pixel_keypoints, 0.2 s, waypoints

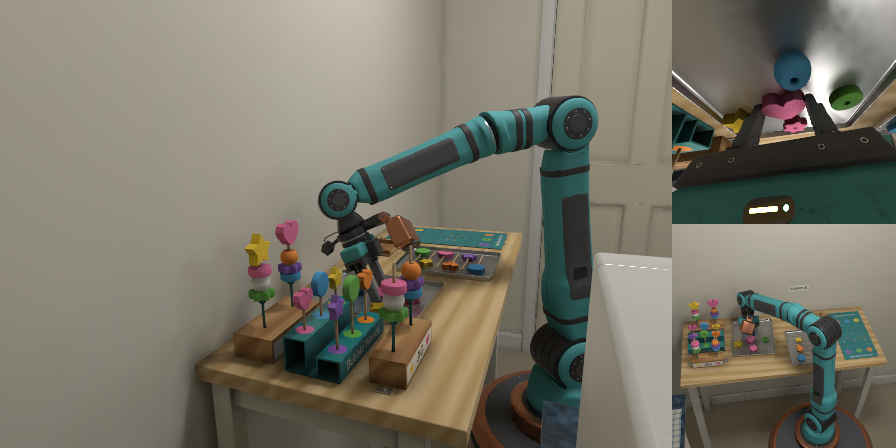R 97 150 1039, 42 90 4, 38 -22 90, 57. Camera 413, -4 -97 -23

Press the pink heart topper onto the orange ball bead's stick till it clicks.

R520519496537600500546583494
